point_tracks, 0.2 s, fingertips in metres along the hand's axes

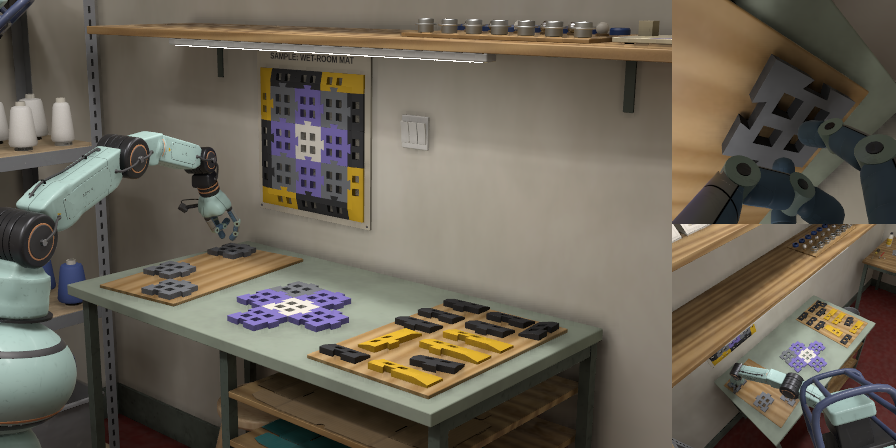R -318 37 2835, 21 84 50, 53 -53 66, 30, tips 0 28 103, 18 10 147, -18 10 147. Base. Camera 749, 0 -97 -23
0: (211.8, 200.2, 2.775)
1: (218.2, 240.6, 2.819)
2: (228.8, 231.1, 2.852)
3 thumb: (0.000, 0.028, 0.103)
4 index: (0.018, 0.010, 0.147)
5 middle: (-0.018, 0.010, 0.147)
base: (0.000, 0.000, 0.000)

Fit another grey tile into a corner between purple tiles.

0: (212.3, 203.6, 2.776)
1: (218.4, 244.0, 2.820)
2: (229.3, 234.5, 2.852)
3 thumb: (0.000, 0.028, 0.102)
4 index: (0.018, 0.009, 0.147)
